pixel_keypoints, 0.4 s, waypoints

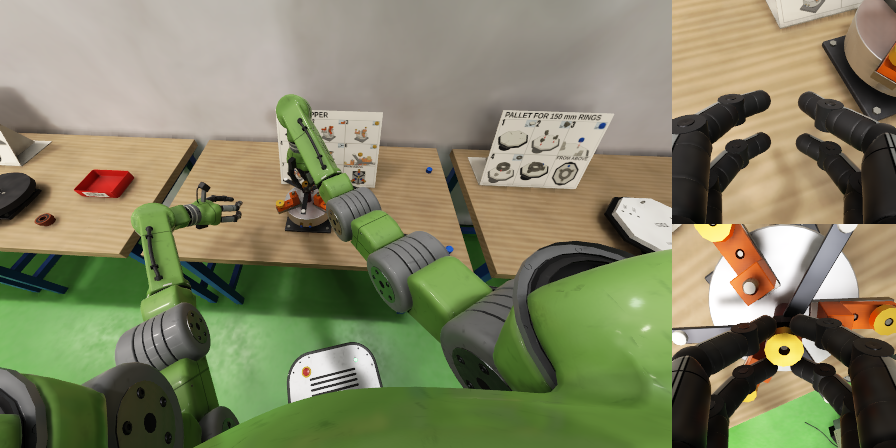R -104 -140 775, 0 56 83, 83 46 -31, 9, tips 18 -13 146, 18 12 147, -18 13 146, -18 -13 146. L -349 -60 765, 33 -22 92, 90 35 -24, 19, tips 18 18 147, 18 -18 147, -18 -18 147, -18 18 146. Base. Camera 743, 0 -56 -83

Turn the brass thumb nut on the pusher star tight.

R465396499467437498471440502t500518492i500474487m500474486r500526487 L367482500403476499392469502i500500500m500500500r500500500 B500500500
